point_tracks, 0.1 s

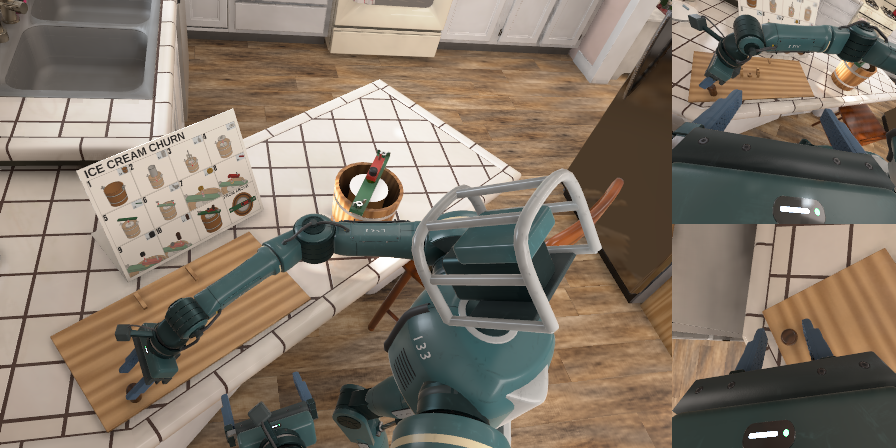R -412 314 1058, -65 67 36, -44 -72 53, 50. L -121 278 875, -33 -37 87, 94 -23 26, 110. Base. Camera 1150, 15 -65 -75
0: (160.6, 344.8, 1.015)
1: (133.0, 395.5, 1.040)
2: (124.8, 364.9, 1.077)
10: (278.7, 444.4, 0.771)
11: (299.1, 378.9, 0.891)
12: (222.5, 403.4, 0.858)
base: (0.000, 0.000, 0.000)

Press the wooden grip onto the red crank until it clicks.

0: (160.8, 345.5, 1.018)
1: (133.2, 396.0, 1.043)
2: (125.0, 365.5, 1.080)
10: (278.7, 444.4, 0.771)
11: (299.1, 378.8, 0.891)
12: (222.5, 403.4, 0.858)
